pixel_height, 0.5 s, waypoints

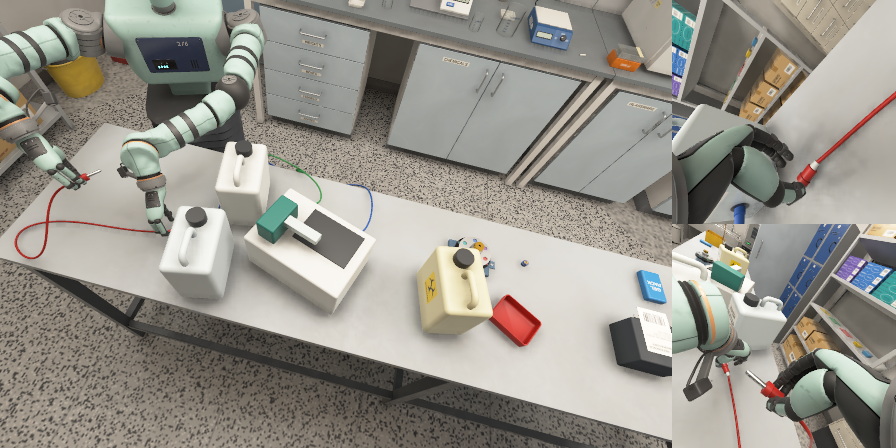R -515 650 485, 19 98 10, 54 -2 -84, 10, tips 13 29 105, 19 51 106, 6 52 105. L -360 811 470, 21 98 3, -13 0 99, 29, tips 13 -19 104, 20 -59 106, 5 -60 105. Base. Camera 853, 9 85 52, 99 -11 0

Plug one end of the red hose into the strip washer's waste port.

R076177203500500500490t502514495i499490497m500495498 L172230010500502500499t500500500i500500500m500500500 B500500500
